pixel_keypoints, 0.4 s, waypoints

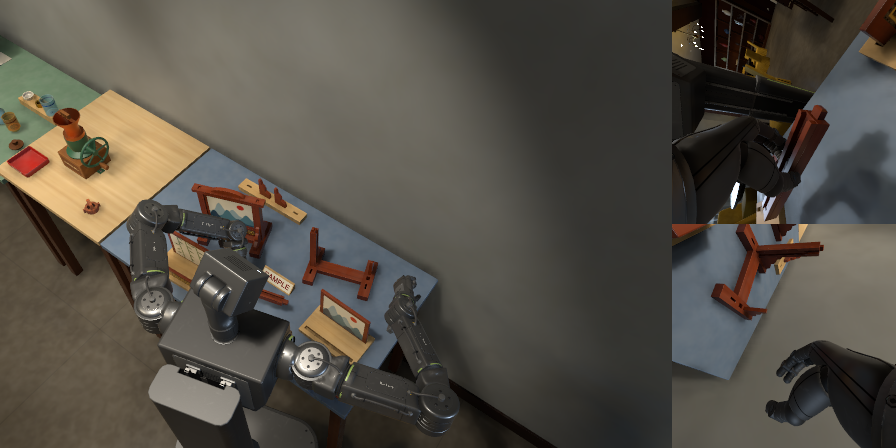R 238 204 1712, 65 11 75, -46 -72 51, 31, tips 12 17 104, 20 61 105, 5 61 105, -8 34 56, -18 32 50. L -296 213 1863, 43 67 60, 29 -73 61, 21, tips 13 -23 104, 20 -56 105, 6 -56 105, -9 -36 47, -18 -35 42. Base. Camera 2523, 4 -59 -81

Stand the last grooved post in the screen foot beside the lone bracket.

R554596500580606501573590499t500500500i500499500m500500500r500500500l500500500 L408535476428570470427578471t502479492i499512496m499511495r500500500l500500500 B500500500
